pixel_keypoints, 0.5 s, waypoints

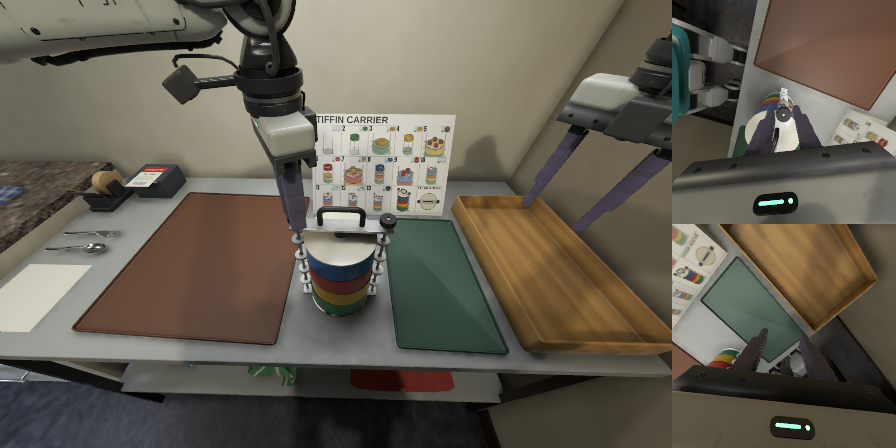R 339 -23 345, 0 71 71, 60 56 -56, 60. L -70 -16 374, 0 71 71, -43 -64 64, 34. Base. Head 0 45. Camera 501, 0 -71 -71

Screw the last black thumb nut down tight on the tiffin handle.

R789360501 L446383499442485454474485546 B500500500
